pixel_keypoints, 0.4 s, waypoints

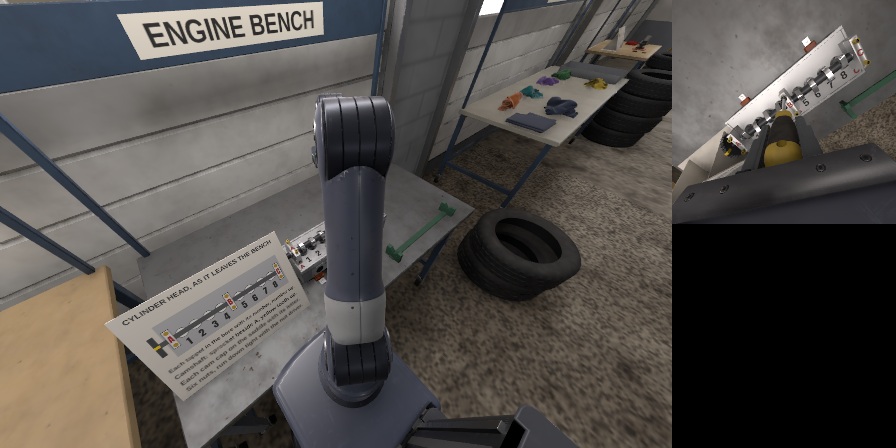R -13 -142 736, 0 68 74, 95 -23 20, 33. Base. Head -40 48. Camera 778, 0 -67 -74

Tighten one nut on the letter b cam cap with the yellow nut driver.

R495384499492433513498436487 B500500500 E501500
